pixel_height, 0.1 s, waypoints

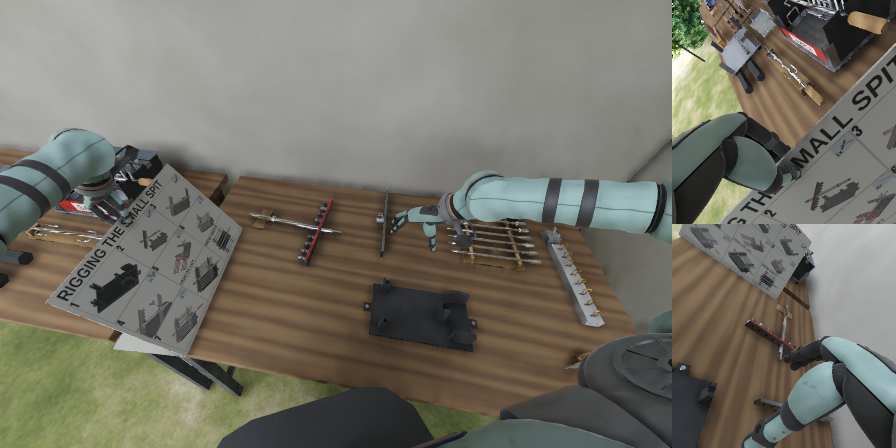R 183 495 401, 0 100 -1, -81 0 58, 81, tips 13 -10 103, 18 89 104, 3 90 105. L -487 463 427, 26 96 -3, 96 -26 -9, 0, tips 13 -33 104, 18 -43 105, 4 -44 105. Base. Camera 717, 0 74 67, 100 0 0

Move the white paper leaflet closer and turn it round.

R412238222 L125220251500499500500t500501500i500499500m500499500 B500500501
